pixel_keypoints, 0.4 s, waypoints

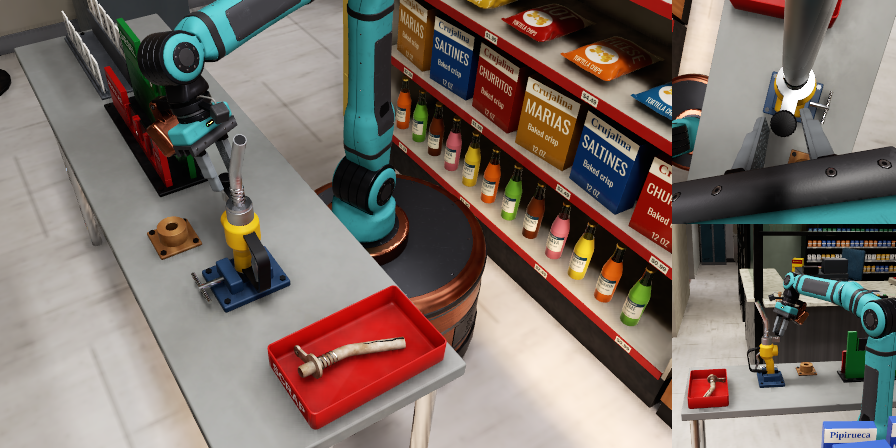R -196 -82 1203, 31 83 47, -54 56 -63, 37. Camera 1789, -1 -74 -68

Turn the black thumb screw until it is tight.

R355353480389421496388440504
